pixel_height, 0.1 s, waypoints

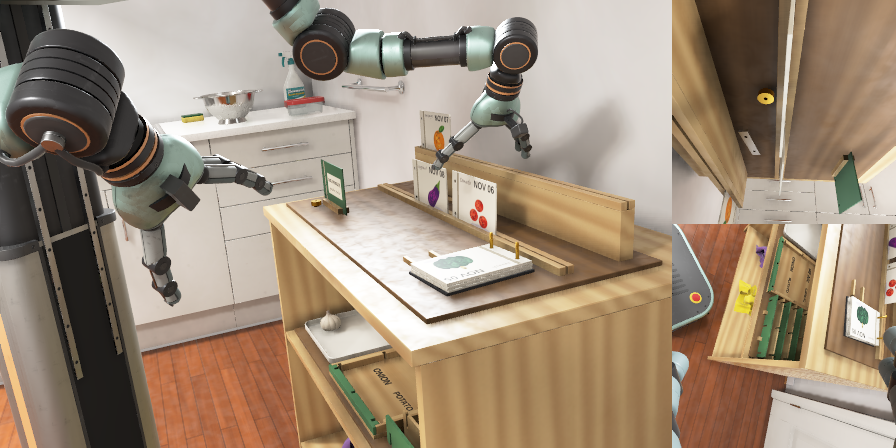R -148 180 620, 22 70 68, 62 -64 45, 126, tips 0 -75 146, 12 74 147, -12 74 147. L 249 234 1139, -16 87 47, -95 0 -33, 126, tips 0 91 135, 12 -90 136, -12 -90 136. Base. Camera 390, -3 28 96, 100 10 0

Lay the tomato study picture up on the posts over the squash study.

R212234210499500500500 L479159156501503500500t500500500i500500500m500500500 B500500500
